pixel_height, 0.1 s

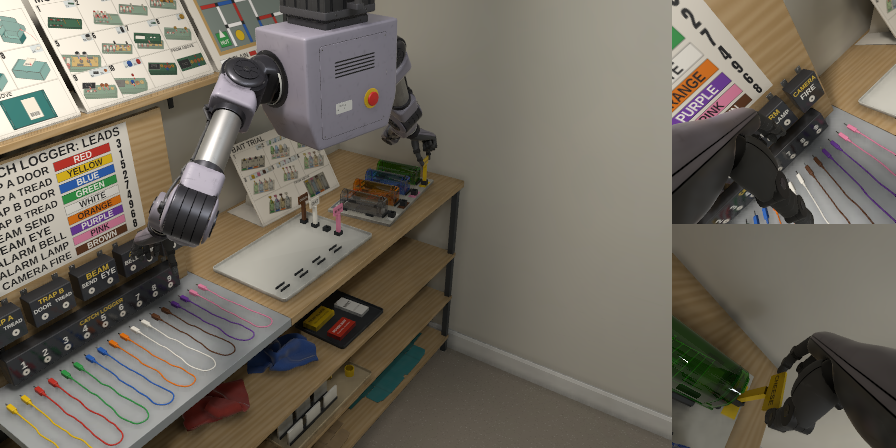R 325 940 2193, 29 95 -14, 60 -6 80, 32, tips 14 13 124, 23 74 126, 5 45 62, -12 43 56, -28 40 51. L -468 856 1356, 0 100 0, 69 0 -73, 96, tips 15 12 123, 26 -105 124, 5 -106 125, -16 -106 122, -40 -102 103. Base. Camera 1060, -1 49 87, 100 2 0

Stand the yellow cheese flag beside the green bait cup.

R425157125500500500499t500501500i500500500m500500500r500500500l500499501 L162261204
